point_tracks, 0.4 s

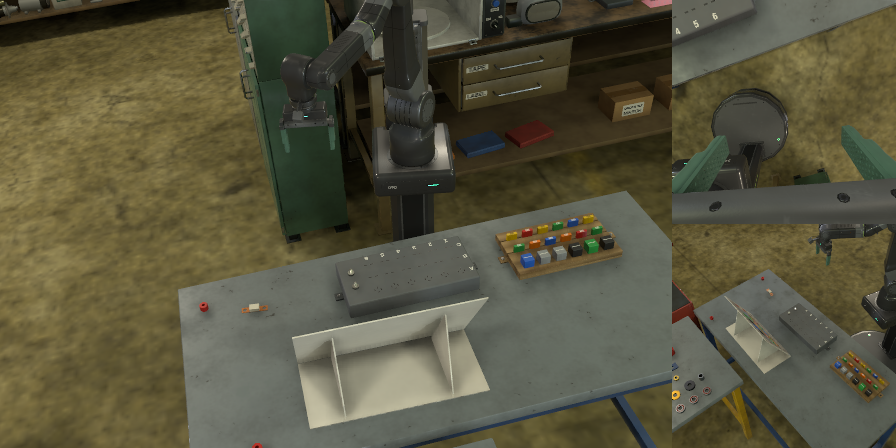R -70 -209 1962, 10 76 64, -100 6 8, 110. Base. Camera 1406, -9 -76 -64
0: (303.3, 105.8, 1.885)
1: (333.1, 143.1, 1.956)
2: (284.7, 146.3, 1.967)
base: (0.000, 0.000, 0.000)

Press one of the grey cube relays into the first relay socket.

0: (303.6, 106.1, 1.884)
1: (333.4, 143.4, 1.955)
2: (285.0, 146.6, 1.966)
base: (0.061, 0.031, 0.000)
